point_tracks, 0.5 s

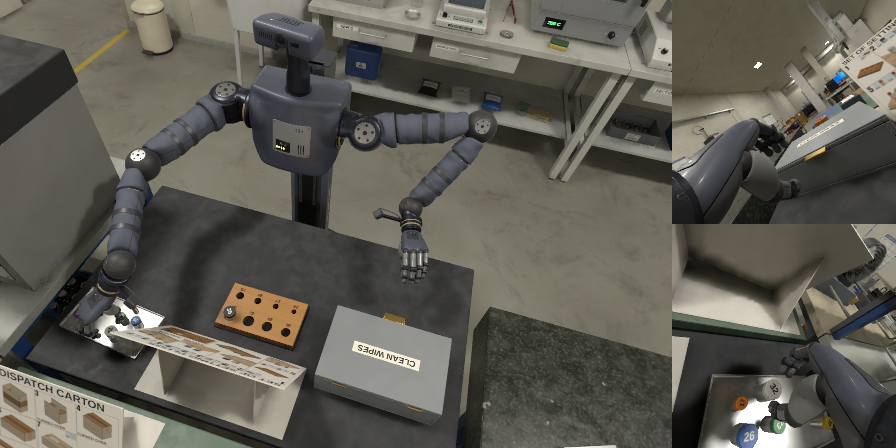R -628 281 1182, -6 63 77, -78 45 -43, 43, tips 15 18 124, 24 75 125, 6 76 125, -10 40 66, -21 40 59. L 200 152 1248, -9 99 8, 0 -8 100, 50, tips 15 -15 124, 21 -79 126, 4 -79 125, -12 -80 122, -27 -82 110. Base. Camera 2005, 6 -63 -77
0: (89.5, 304.4, 1.090)
1: (117.5, 319.4, 1.196)
2: (94.3, 332.1, 1.169)
3: (0.015, 0.018, 0.124)
4: (0.024, 0.075, 0.125)
5: (0.006, 0.076, 0.125)
6: (-0.010, 0.040, 0.066)
7: (-0.021, 0.040, 0.059)
10: (408.2, 234.4, 1.238)
11: (402.1, 273.1, 1.283)
12: (406.0, 278.0, 1.213)
13: (0.015, -0.015, 0.124)
14: (0.021, -0.079, 0.126)
15: (0.004, -0.079, 0.125)
16: (-0.012, -0.080, 0.122)
17: (-0.027, -0.082, 0.110)
base: (0.000, 0.000, 0.000)

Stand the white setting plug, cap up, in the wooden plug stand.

0: (93.0, 309.1, 1.109)
1: (120.2, 323.5, 1.215)
2: (97.5, 336.0, 1.188)
3: (0.015, 0.017, 0.124)
7: (-0.022, 0.040, 0.058)
10: (408.3, 234.4, 1.238)
11: (402.1, 273.1, 1.283)
12: (406.0, 278.0, 1.213)
